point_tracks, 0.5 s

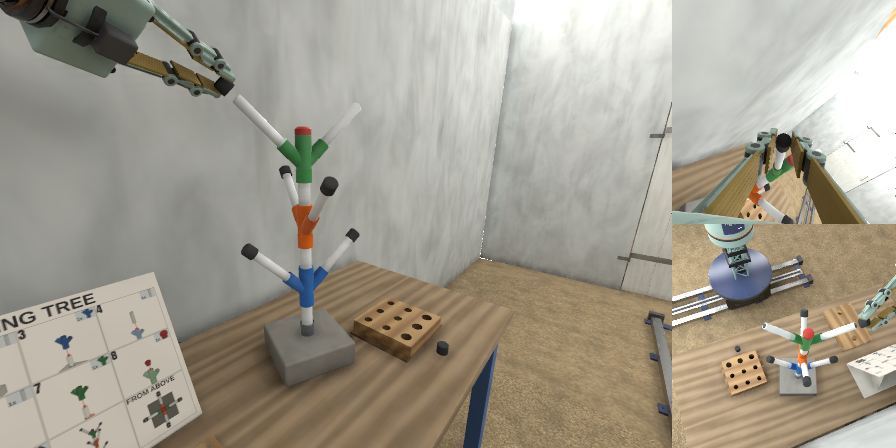R -216 -259 546, 38 -3 93, 77 -55 -33, 28. Camera 534, 1 -96 -27
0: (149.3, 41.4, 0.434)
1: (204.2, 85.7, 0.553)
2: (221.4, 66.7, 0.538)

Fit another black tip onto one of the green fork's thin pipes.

0: (151.0, 42.0, 0.436)
1: (210.2, 81.9, 0.550)
2: (217.5, 74.0, 0.544)
